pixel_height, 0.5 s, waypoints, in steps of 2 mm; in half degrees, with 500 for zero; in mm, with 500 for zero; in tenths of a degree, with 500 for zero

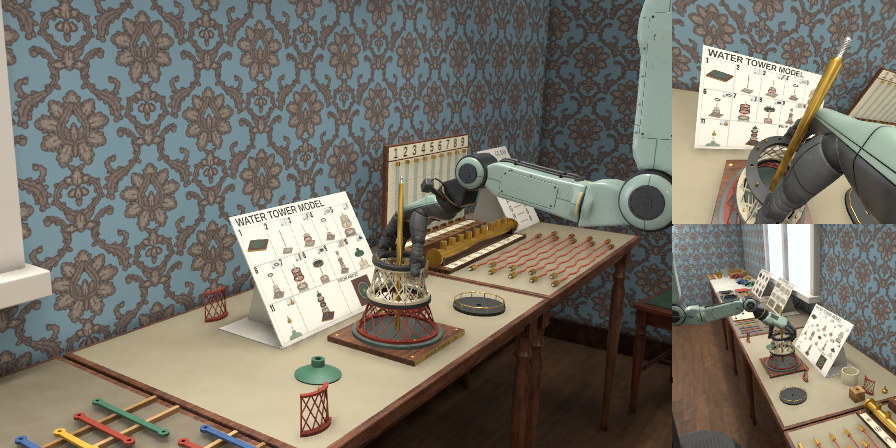R 140 408 1470, -31 94 -10, -44 -5 90, 111, tips 20 -11 148, 27 120 149, 5 119 149, -16 114 145. Base. Camera 1348, 0 22 98, 100 -1 0

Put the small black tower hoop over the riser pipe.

R399263465501500500486t500513503i500489502m500500500r500500500 B500500500
